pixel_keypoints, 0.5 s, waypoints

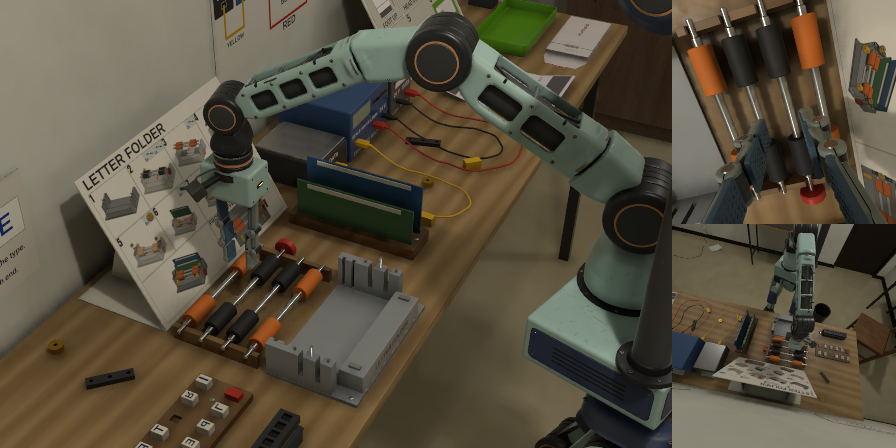R -163 48 1691, 1 81 58, -89 -27 38, 33. Base. Camera 1150, 0 -81 -58

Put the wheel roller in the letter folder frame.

R404512535421601534393586534
